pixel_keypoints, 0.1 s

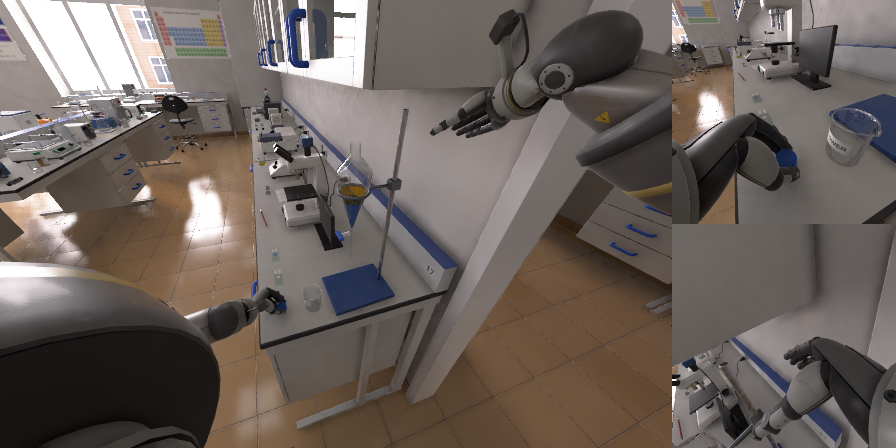R 210 -186 425, -58 20 79, 67 -43 60, 81, tips 13 -10 103, 18 88 105, 4 89 106, -11 89 102, -23 85 87. L -158 241 656, 58 55 60, 26 57 -78, 20, tips 13 -23 104, 18 -55 106, 3 -57 106, -10 -50 102, -23 -51 92. Camera 608, 0 -82 -58

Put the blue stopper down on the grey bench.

R687286499t500499500i500501500m500500500r500501500l500502499 L413600506446629515446617497t501489498i499507498m501504498r500499500l500500500
